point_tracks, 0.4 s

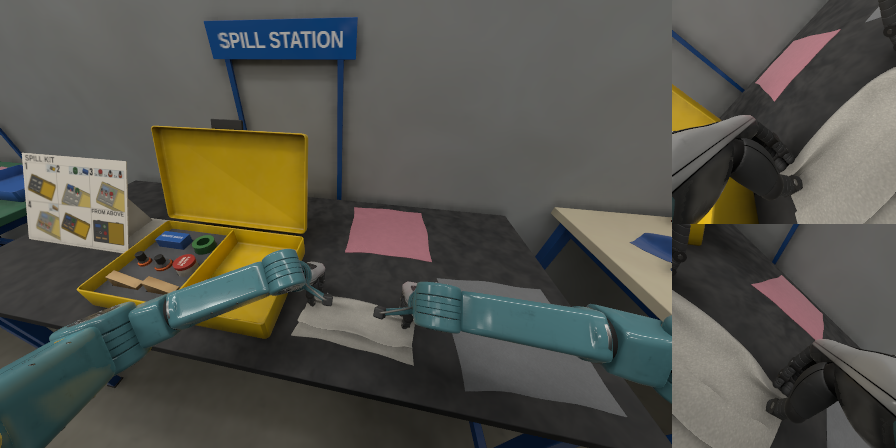R 170 228 553, -2 81 58, 26 -56 79, 17, tips 15 27 125, 21 58 126, 4 59 126. L -55 191 602, -1 81 58, -27 56 -79, 18, tips 14 -25 125, 21 -58 126, 4 -59 126. Base. Camera 530, 0 -80 -60
0: (414.6, 283.4, 0.483)
1: (403.6, 322.1, 0.538)
2: (403.9, 309.0, 0.567)
3: (0.015, 0.027, 0.125)
4: (0.021, 0.058, 0.126)
5: (0.004, 0.059, 0.126)
10: (312.3, 262.1, 0.533)
11: (312.2, 299.7, 0.587)
12: (317.0, 288.3, 0.617)
13: (0.014, -0.025, 0.125)
14: (0.021, -0.058, 0.126)
15: (0.004, -0.059, 0.126)
base: (0.000, 0.000, 0.000)

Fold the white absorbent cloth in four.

0: (414.6, 284.5, 0.486)
1: (403.9, 320.9, 0.546)
2: (404.1, 311.8, 0.566)
3: (0.016, 0.029, 0.124)
4: (0.021, 0.047, 0.124)
5: (0.004, 0.051, 0.125)
10: (312.3, 262.9, 0.535)
11: (313.3, 297.5, 0.597)
12: (315.8, 291.5, 0.613)
13: (0.016, -0.027, 0.125)
14: (0.021, -0.048, 0.124)
15: (0.004, -0.049, 0.125)
